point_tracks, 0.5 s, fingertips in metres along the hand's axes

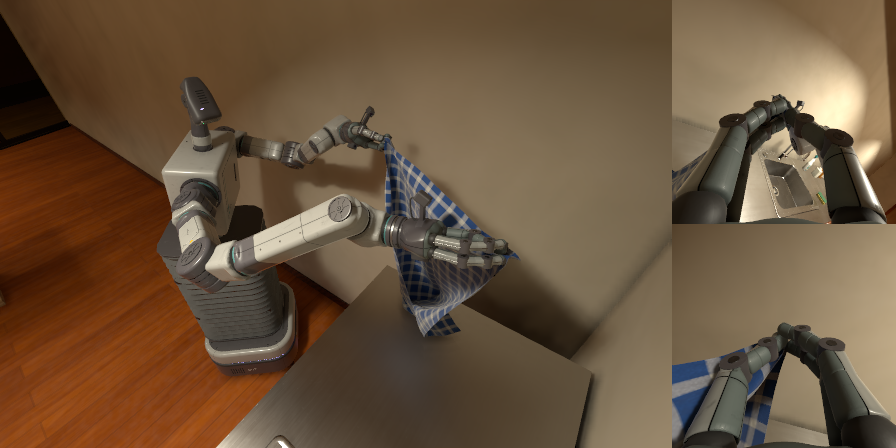R 247 40 484, 83 16 -54, -56 34 -76, 0, tips 0 -5 146, 12 1 146, -12 9 148. L 114 -210 776, 45 35 -82, -78 -30 -55, 0, tips 0 9 146, 12 -5 147, -12 -4 147. Camera 1747, -6 -77 -63
0: (418.8, 234.9, 0.548)
1: (495.0, 246.0, 0.491)
2: (492.7, 251.1, 0.476)
3 thumb: (0.000, -0.005, 0.146)
4 index: (0.012, 0.001, 0.146)
5 middle: (-0.012, 0.009, 0.148)
10: (356.3, 133.3, 0.875)
11: (377.7, 136.9, 0.770)
12: (383.3, 140.5, 0.781)
13 thumb: (0.000, 0.009, 0.146)
14 index: (0.012, -0.005, 0.147)
15 middle: (-0.012, -0.004, 0.147)

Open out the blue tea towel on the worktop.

0: (419.3, 216.6, 0.521)
1: (500.1, 225.6, 0.463)
2: (497.9, 230.3, 0.448)
3 thumb: (0.000, 0.008, 0.140)
4 index: (0.012, -0.007, 0.143)
5 middle: (-0.012, -0.005, 0.142)
10: (354.3, 119.0, 0.848)
11: (376.2, 120.4, 0.744)
12: (382.0, 124.3, 0.755)
13 thumb: (0.000, -0.004, 0.141)
14 index: (0.012, 0.005, 0.143)
15 middle: (-0.012, 0.006, 0.143)
